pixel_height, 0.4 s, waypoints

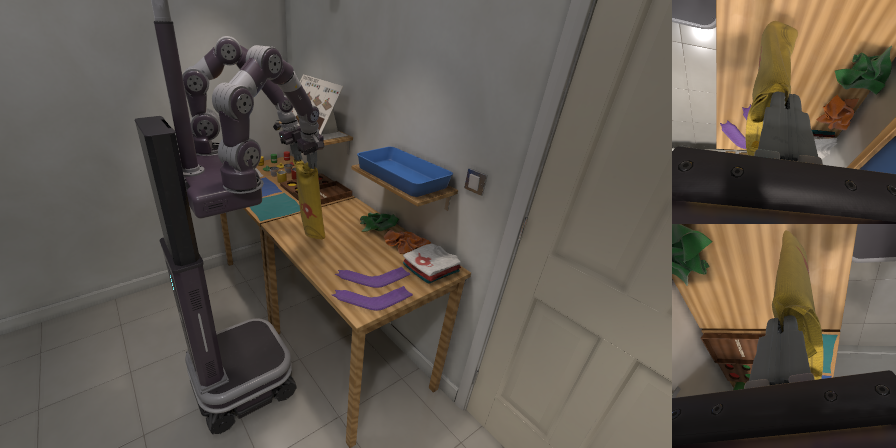R -83 555 1431, 5 98 21, -78 17 -60, 3. L -150 556 1516, 22 98 -2, 78 -16 60, 2. Base. Camera 951, 1 50 86, 100 -2 0

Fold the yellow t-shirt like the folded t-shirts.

R313162400498479499497 L295155399497480501501 B500500500
